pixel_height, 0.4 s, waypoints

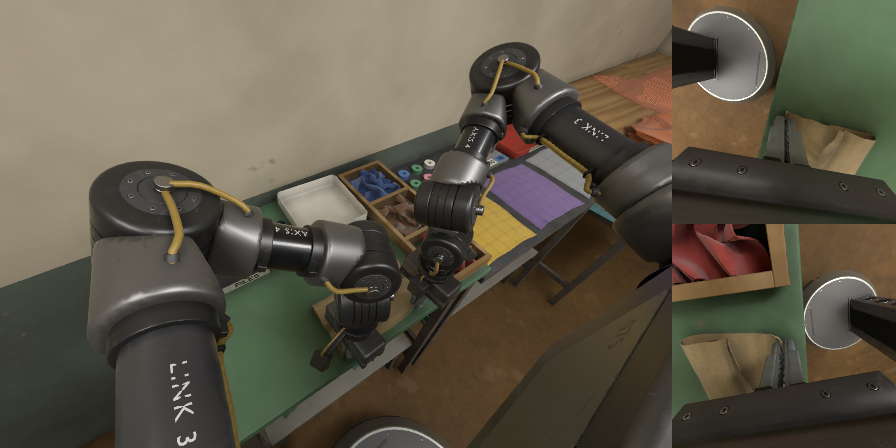R 209 601 326, 0 100 0, 63 0 -78, 4. L 54 600 217, 0 100 0, -59 0 81, 2. Base. Camera 615, 3 74 67, 100 -5 0

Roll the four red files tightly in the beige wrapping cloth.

R416300013500500500496 L348349014500500500502 B500500500
